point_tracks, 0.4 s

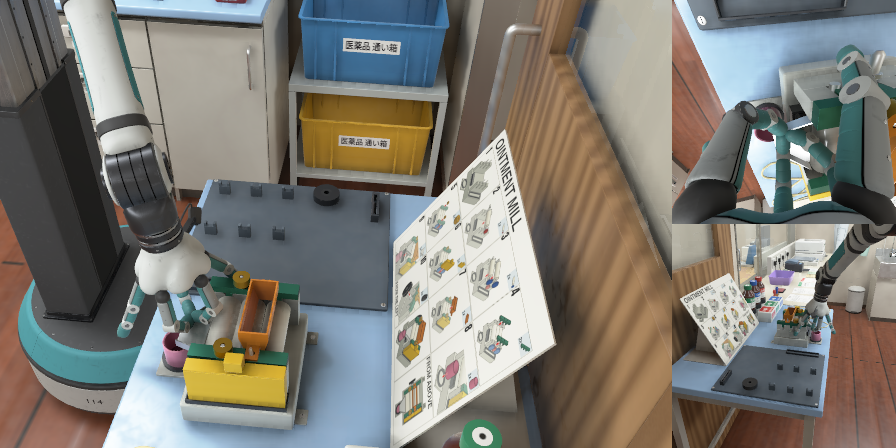R -211 140 911, 13 79 59, 43 49 -76, 1, tips 0 -7 133, 90 -29 145, 6 7 132, -6 7 133, -98 -32 142. Base. Camera 776, 4 -75 -66
0: (168.1, 255.6, 0.839)
1: (190.1, 313.3, 0.919)
2: (193.8, 321.9, 0.903)
3: (0.000, -0.007, 0.133)
4: (0.090, -0.029, 0.145)
5: (0.006, 0.007, 0.132)
6: (-0.006, 0.007, 0.133)
7: (-0.098, -0.032, 0.142)
base: (0.000, 0.000, 0.000)

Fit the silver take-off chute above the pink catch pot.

0: (168.4, 255.7, 0.839)
1: (190.0, 312.5, 0.920)
2: (194.2, 322.7, 0.902)
3: (0.000, -0.010, 0.132)
4: (0.089, -0.029, 0.145)
5: (0.007, 0.009, 0.132)
6: (-0.007, 0.008, 0.133)
7: (-0.097, -0.032, 0.142)
